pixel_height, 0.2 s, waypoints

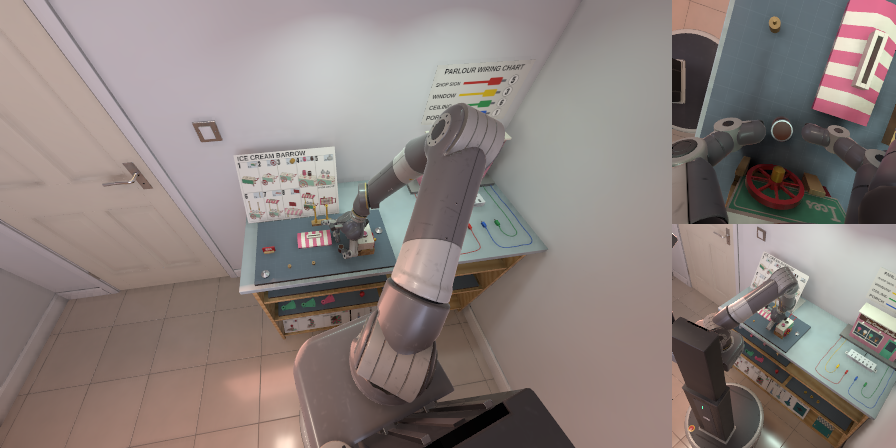R 18 838 546, -33 94 -11, -39 -3 92, 38, tips 0 -32 158, 30 125 157, 0 30 160, -30 124 157. Base. Head -21 52. Camera 882, 0 78 62, 100 0 0

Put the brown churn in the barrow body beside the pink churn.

R339246039500500500501t500500500i500500500m500500500r500500500 B500500500 E500500
